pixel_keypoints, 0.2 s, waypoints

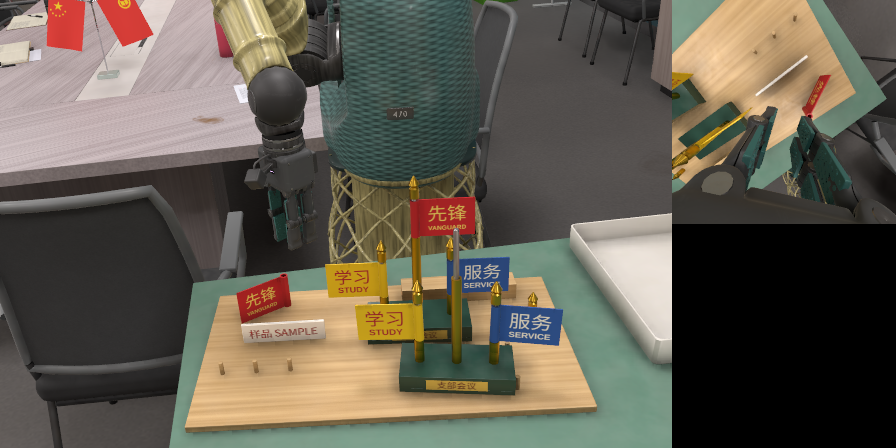R -68 11 1185, 8 87 48, -59 -35 73, 30. Base. Camera 765, -8 -87 -48

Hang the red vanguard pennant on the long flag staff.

R433430534448533532435516532 B500500500
